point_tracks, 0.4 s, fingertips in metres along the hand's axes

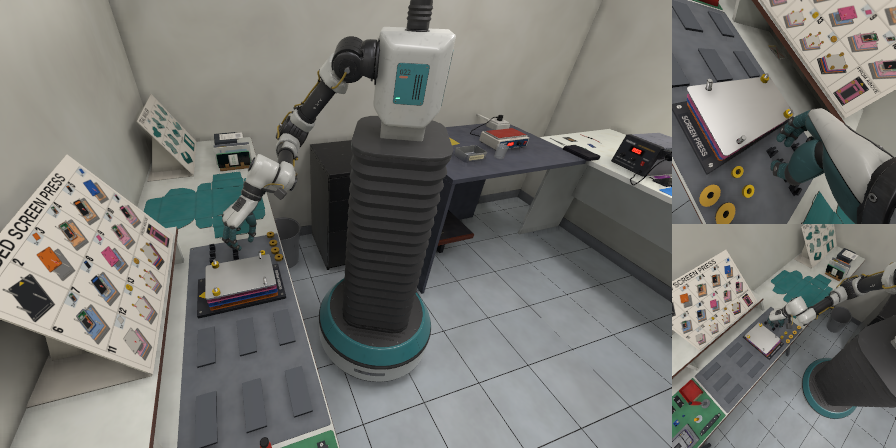R -274 53 937, -3 80 59, -69 41 -60, 30, tips 15 24 125, 24 69 125, 6 69 125, -10 41 66, -22 39 59. Base. Camera 702, 3 -80 -60
0: (236.6, 207.1, 0.866)
1: (249.8, 237.1, 0.952)
2: (235.4, 244.6, 0.923)
3 thumb: (0.015, 0.024, 0.125)
4 index: (0.024, 0.069, 0.125)
5 middle: (0.006, 0.069, 0.125)
6 ring: (-0.010, 0.041, 0.066)
7 little: (-0.022, 0.039, 0.059)
base: (0.000, 0.000, 0.000)

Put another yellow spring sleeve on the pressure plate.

0: (256.4, 213.7, 0.933)
1: (267.1, 240.9, 1.020)
2: (254.4, 248.3, 0.990)
3 thumb: (0.015, 0.025, 0.125)
5 middle: (0.006, 0.070, 0.125)
7 little: (-0.021, 0.039, 0.059)
